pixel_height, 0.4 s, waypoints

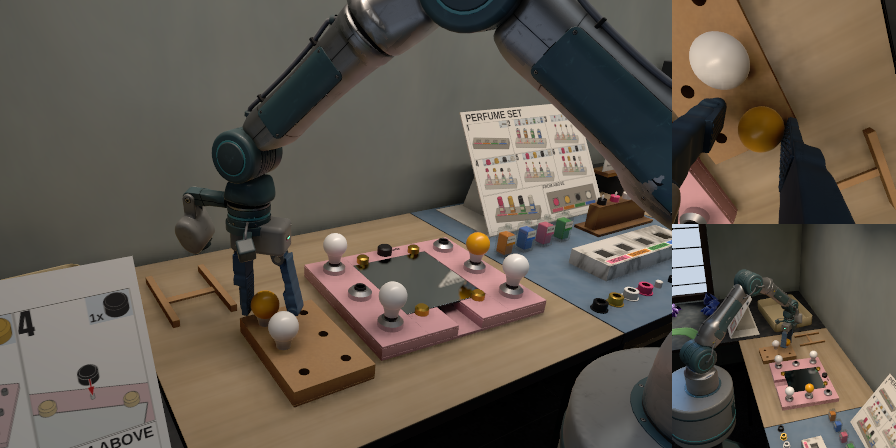R -117 459 740, 0 100 0, -98 0 22, 62. Base. Camera 514, 1 39 92, 100 -4 0

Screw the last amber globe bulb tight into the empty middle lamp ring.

R250304056500500500472 B500500500
